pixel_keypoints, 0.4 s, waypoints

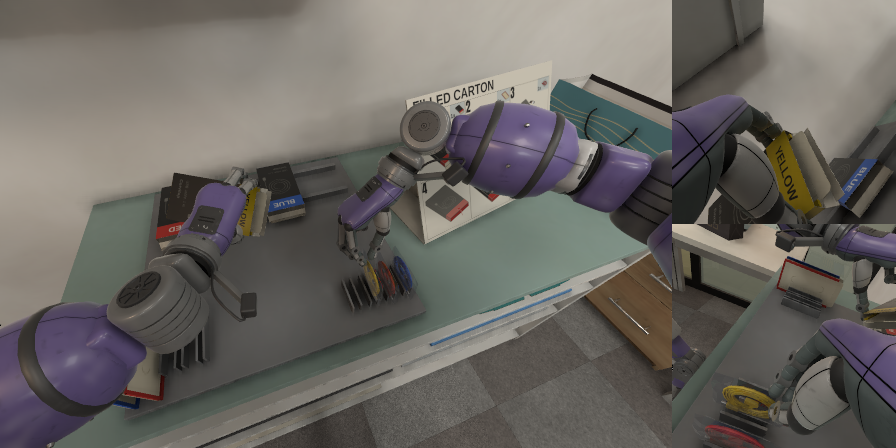R 51 55 471, 8 82 56, -96 22 -19, 4, tips 15 36 124, 23 55 126, 6 56 125, -10 42 56. L -162 -23 471, -8 -6 100, -18 98 5, 82, tips 14 0 125, 23 -97 126, 6 -97 125, -10 -43 56. Base. Head -19 49. Camera 489, 0 -65 -76

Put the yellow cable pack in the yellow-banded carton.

R526407404534513407524515412t502517494i499490496m499492497r500501499 L383480500403515499411442500t501483501i500506502m500509500r500500500 B500500500
